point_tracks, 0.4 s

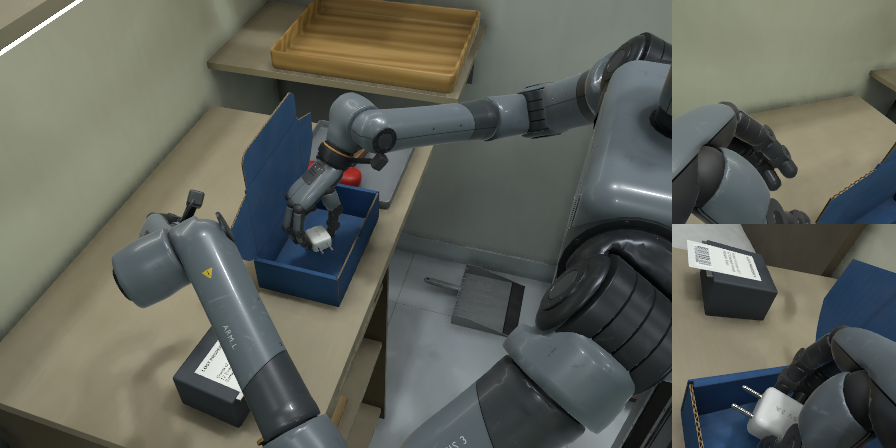R -33 21 1108, 11 81 58, -90 33 -28, 31, tips 17 23 124, 26 71 125, 6 71 124, -14 43 56. L -201 19 917, 47 8 88, 83 30 -47, 28, tips 17 -24 124, 26 -69 125, 6 -69 124, -15 -70 121. Base. Camera 880, -4 -73 -68
0: (307.5, 177.6, 1.039)
1: (329.7, 229.9, 1.115)
2: (303.8, 239.4, 1.101)
3: (0.017, 0.023, 0.124)
4: (0.026, 0.071, 0.125)
5: (0.006, 0.071, 0.124)
6: (-0.014, 0.043, 0.056)
10: (139.9, 230.1, 0.812)
11: (212.0, 240.9, 0.906)
12: (188.3, 230.7, 0.929)
13: (0.017, -0.024, 0.124)
14: (0.026, -0.069, 0.125)
15: (0.006, -0.069, 0.124)
16: (-0.015, -0.070, 0.121)
base: (0.000, 0.000, 0.000)

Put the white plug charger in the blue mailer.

0: (307.5, 190.4, 1.058)
1: (325.6, 242.3, 1.132)
2: (307.6, 249.0, 1.121)
3: (0.019, 0.039, 0.120)
4: (0.025, 0.062, 0.123)
5: (0.006, 0.064, 0.123)
6: (-0.013, 0.043, 0.056)
10: (139.5, 230.6, 0.812)
11: (211.5, 241.3, 0.906)
12: (188.0, 231.1, 0.929)
14: (0.025, -0.070, 0.125)
15: (0.006, -0.068, 0.124)
